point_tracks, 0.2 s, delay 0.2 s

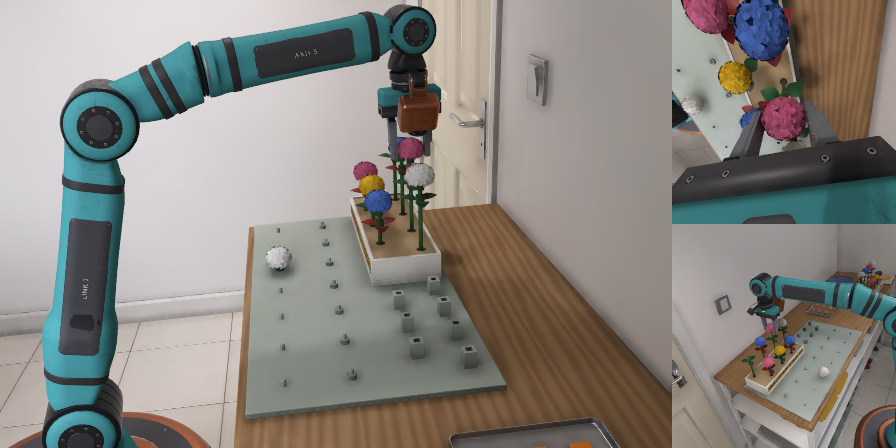R 142 -140 1259, 7 92 38, 99 -10 7, 52. Camera 595, -7 -92 -39
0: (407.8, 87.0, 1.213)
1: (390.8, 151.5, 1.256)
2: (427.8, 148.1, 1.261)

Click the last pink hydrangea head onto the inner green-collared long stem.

0: (408.2, 96.4, 1.218)
1: (392.9, 160.2, 1.262)
2: (426.5, 157.0, 1.267)
